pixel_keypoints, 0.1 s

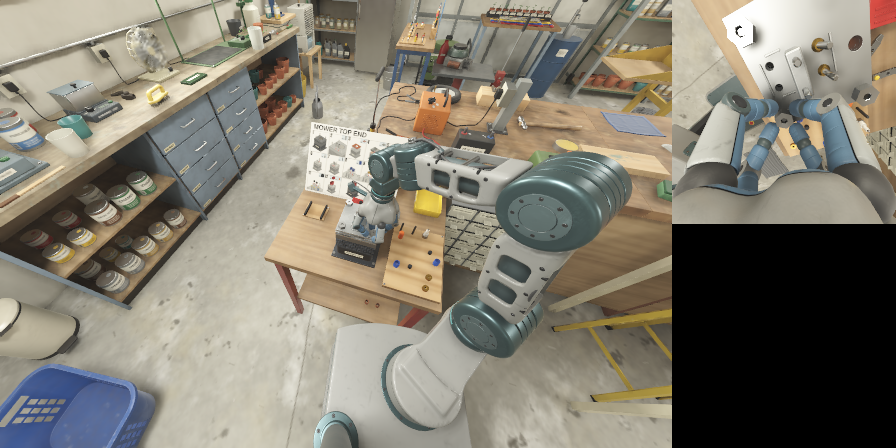R 118 24 702, 0 60 80, 100 -6 5, 27, tips 0 -23 157, 22 0 158, 0 23 157, -23 0 158. Base. Camera 748, 0 -60 -80

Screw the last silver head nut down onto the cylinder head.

R542472500531511500543509500t500504500i494500500m500495500r506500500 B500500500
